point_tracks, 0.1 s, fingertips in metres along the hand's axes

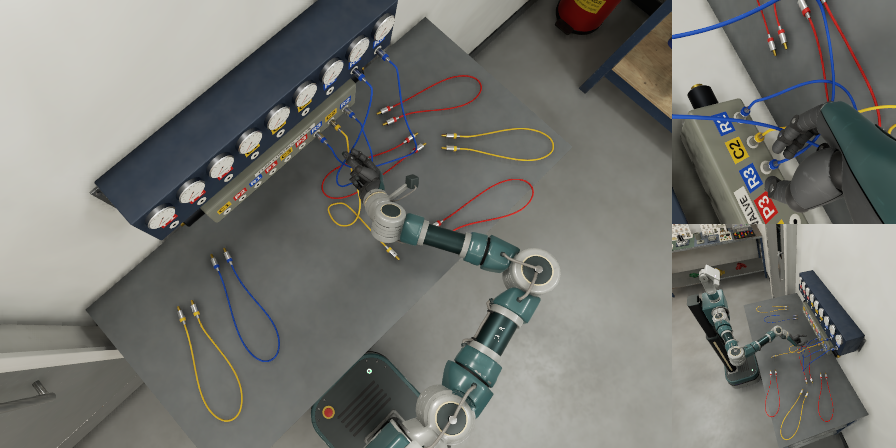R 36 -171 1171, -68 -71 17, 40 -17 90, 25, tips 15 27 125, 24 66 125, 7 69 126, -10 40 66, -22 39 59. Base. Camera 1322, 0 -22 -97
0: (382.8, 188.5, 1.151)
1: (346.0, 155.4, 1.151)
2: (352.8, 154.6, 1.192)
3 thumb: (0.015, 0.027, 0.125)
4 index: (0.024, 0.066, 0.125)
5 middle: (0.007, 0.069, 0.126)
6 ring: (-0.010, 0.040, 0.066)
7 little: (-0.022, 0.039, 0.059)
base: (0.000, 0.000, 0.000)

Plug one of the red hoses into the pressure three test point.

0: (384.6, 190.5, 1.138)
1: (347.5, 157.0, 1.138)
2: (354.2, 156.2, 1.178)
4 index: (0.023, 0.067, 0.125)
5 middle: (0.007, 0.068, 0.126)
7 little: (-0.021, 0.039, 0.059)
base: (0.000, 0.000, 0.001)
